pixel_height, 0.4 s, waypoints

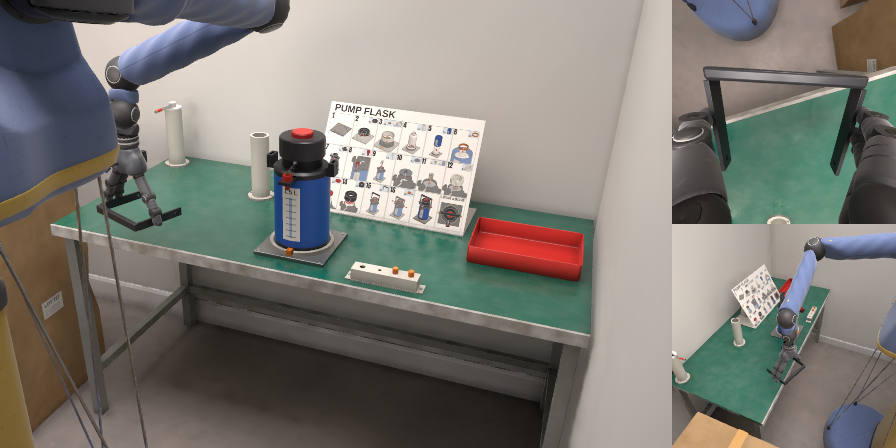R -519 738 1616, 0 100 0, -76 0 65, 152, tips 0 -100 172, 15 99 173, -15 100 173. Base. Camera 846, 1 43 90, 100 -2 0

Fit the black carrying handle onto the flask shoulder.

R134208107500500500500t500513506i500489505m500492504 B428575411
